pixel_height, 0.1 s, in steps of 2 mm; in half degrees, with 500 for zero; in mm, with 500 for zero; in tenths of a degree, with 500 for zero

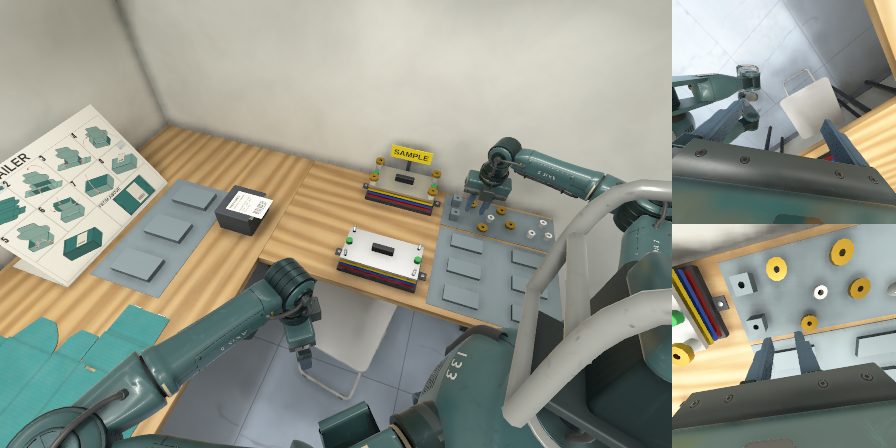R 427 724 657, 0 100 1, 95 0 -31, 30. L -60 656 250, 0 100 0, -30 0 95, 110. Base. Camera 1654, 2 77 63, 100 -2 0

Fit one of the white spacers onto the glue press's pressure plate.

R487207459500500500500 L298334499 B500500500
